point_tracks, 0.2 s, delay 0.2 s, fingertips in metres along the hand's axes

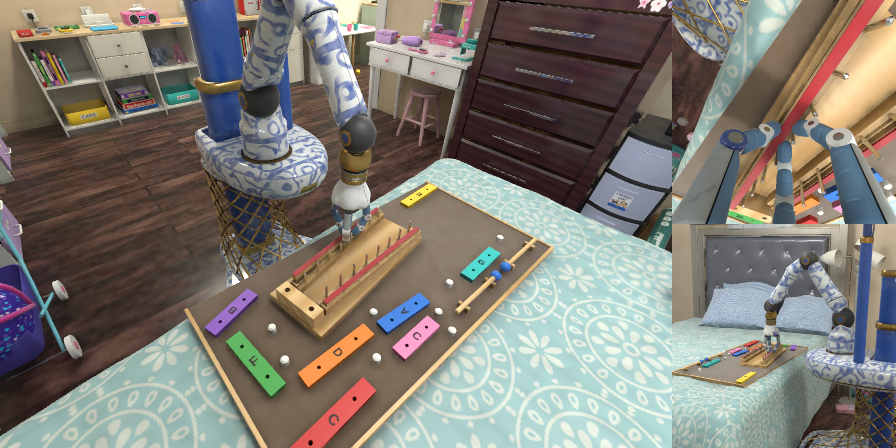R 29 18 798, -6 79 62, 78 42 -47, 17, tips 0 -13 148, 15 10 147, -16 10 147. Base. Camera 597, 1 -77 -64
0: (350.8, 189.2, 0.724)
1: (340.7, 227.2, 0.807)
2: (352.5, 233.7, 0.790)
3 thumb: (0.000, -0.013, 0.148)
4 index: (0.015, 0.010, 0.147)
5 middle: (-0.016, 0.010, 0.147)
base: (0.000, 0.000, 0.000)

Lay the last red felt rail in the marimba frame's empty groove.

0: (350.6, 191.4, 0.728)
1: (342.9, 230.3, 0.807)
2: (349.9, 234.2, 0.797)
3 thumb: (0.000, 0.011, 0.136)
4 index: (0.015, 0.000, 0.144)
5 middle: (-0.012, -0.001, 0.144)
